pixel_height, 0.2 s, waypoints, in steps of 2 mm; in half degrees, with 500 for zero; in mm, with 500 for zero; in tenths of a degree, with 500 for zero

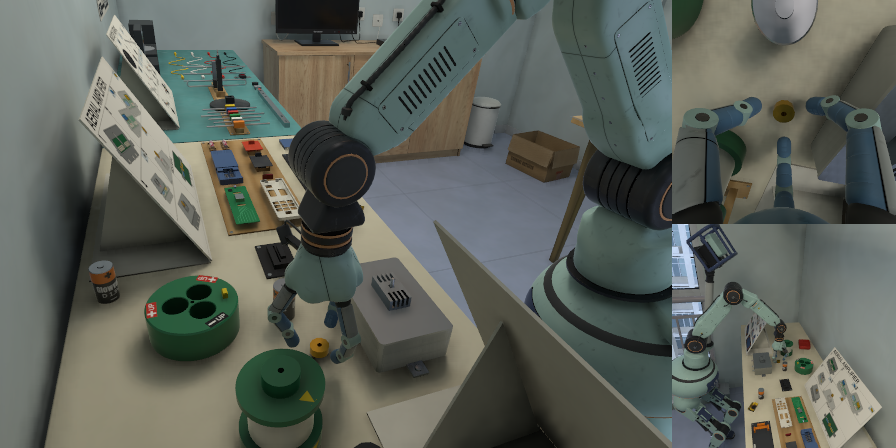R 5 435 433, 0 100 0, 99 0 14, 55, tips 0 -36 146, 31 18 146, -31 18 146. Base. Camera 1287, 3 51 86, 100 -6 0

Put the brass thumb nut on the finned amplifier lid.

R319343419500500501492t500504500i497499500m503498500 B499500500
